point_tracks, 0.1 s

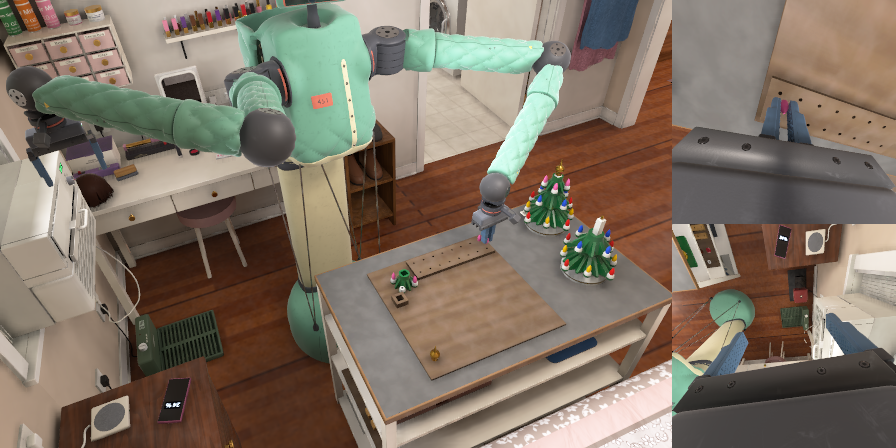R -610 -122 1123, 9 75 65, -88 37 -31, 110. L 500 47 1586, 9 76 64, -89 36 -30, 11. Base. Camera 1977, -9 -76 -65
0: (50.9, 125.5, 1.045)
1: (103.5, 161.8, 1.143)
2: (45.6, 180.3, 1.103)
10: (490.3, 209.1, 1.508)
11: (482.2, 239.0, 1.581)
12: (489.7, 235.5, 1.590)
base: (0.000, 0.000, 0.000)

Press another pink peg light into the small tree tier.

0: (50.9, 125.5, 1.045)
1: (103.5, 161.8, 1.143)
2: (45.7, 180.2, 1.103)
10: (481.1, 203.9, 1.481)
11: (474.4, 233.7, 1.556)
12: (479.8, 231.9, 1.560)
